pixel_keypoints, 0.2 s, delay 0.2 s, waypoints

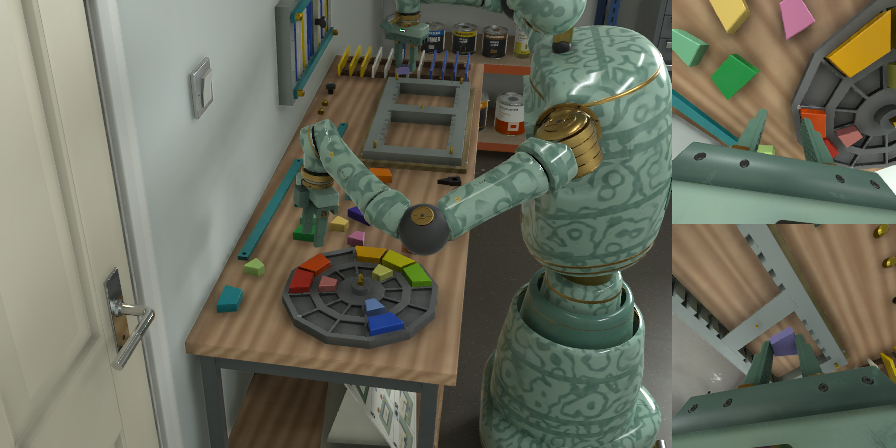R 193 -440 2261, 1 84 54, -84 -29 47, 32. L -47 22 1689, -9 87 49, 44 48 -76, 47. Base. Camera 973, -1 -85 -53

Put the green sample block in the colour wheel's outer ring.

R570200499574264501562261498 L477427517477514517473490519 B500500500
